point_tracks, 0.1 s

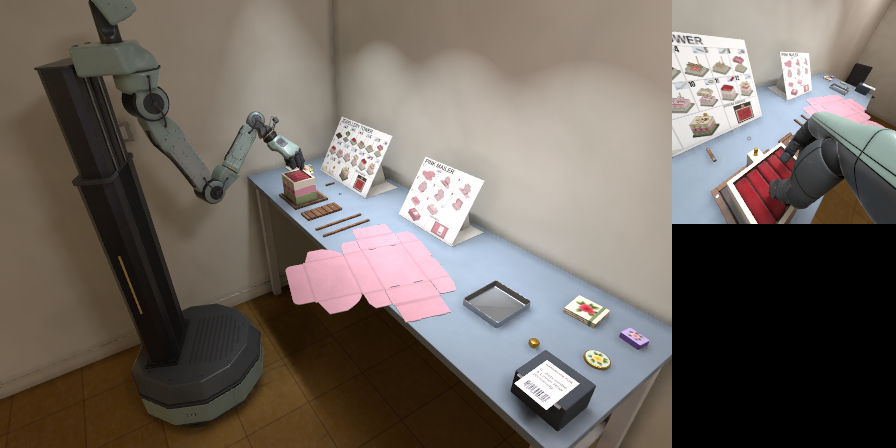R -178 -257 1768, 21 66 73, 82 28 -49, 17, tips 19 30 149, 20 82 150, 8 52 88, -13 48 79. Base. Camera 824, -5 -86 -50
0: (287.3, 143.9, 1.681)
1: (292.0, 164.5, 1.777)
2: (298.4, 166.3, 1.759)
3: (0.019, 0.030, 0.149)
4: (0.020, 0.082, 0.150)
5: (0.008, 0.052, 0.088)
6: (-0.013, 0.048, 0.079)
base: (0.000, 0.000, 0.000)

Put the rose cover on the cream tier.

0: (288.4, 142.6, 1.678)
1: (291.7, 163.5, 1.774)
2: (298.6, 165.0, 1.759)
4: (0.020, 0.081, 0.150)
5: (0.007, 0.052, 0.089)
